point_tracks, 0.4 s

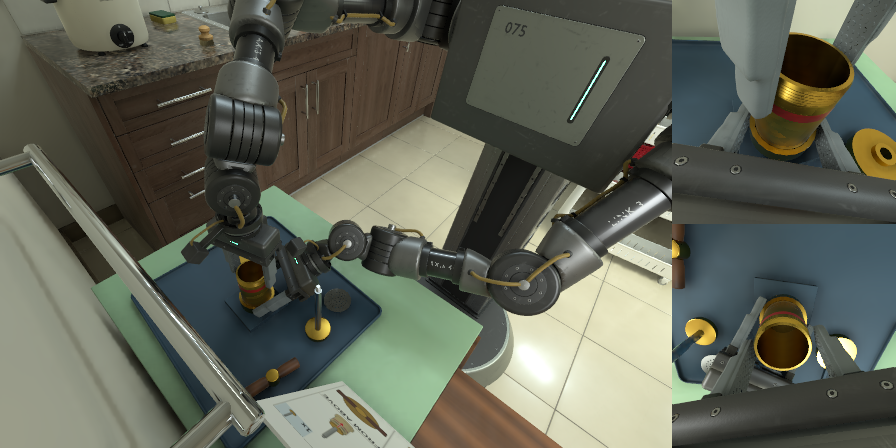R -153 89 600, -4 71 70, -91 -32 27, 65. L -157 139 646, -85 52 6, -36 -66 65, 67. Base. Camera 590, 4 -71 -70
0: (241.2, 225.6, 0.515)
1: (271.5, 280.2, 0.588)
2: (232.5, 263.5, 0.611)
10: (307.1, 262.0, 0.639)
11: (251.4, 276.5, 0.674)
12: (260.4, 312.0, 0.617)
base: (0.000, 0.000, 0.000)

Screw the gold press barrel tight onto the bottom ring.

0: (241.0, 225.7, 0.515)
1: (267.1, 277.7, 0.591)
2: (236.2, 266.2, 0.607)
10: (307.0, 262.2, 0.639)
11: (251.9, 278.7, 0.671)
12: (259.7, 309.4, 0.622)
